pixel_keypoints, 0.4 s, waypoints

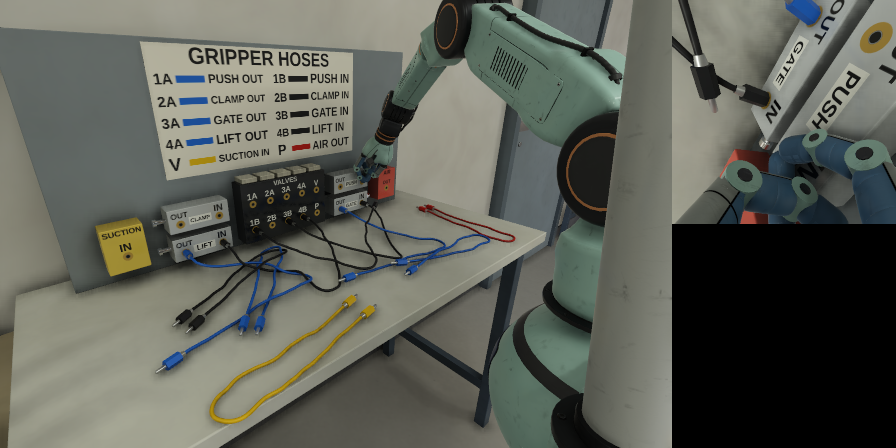R 94 -138 1111, -29 70 65, -57 -68 47, 10, tips 0 28 99, 6 2 139, -5 1 138. Base. Camera 413, -1 -93 -37

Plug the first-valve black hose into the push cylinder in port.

R544387498533440496526428500t500500501i488497492m512499493 B500500500
